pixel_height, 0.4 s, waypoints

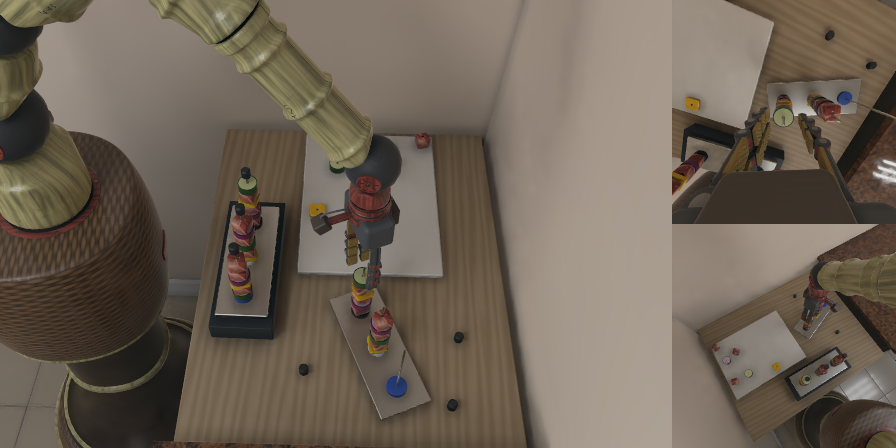R 63 967 603, 1 100 0, 36 0 -93, 47. Base. Camera 1138, 1 81 58, 100 -1 0

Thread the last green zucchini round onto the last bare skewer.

R359227214500500500503 B500500500
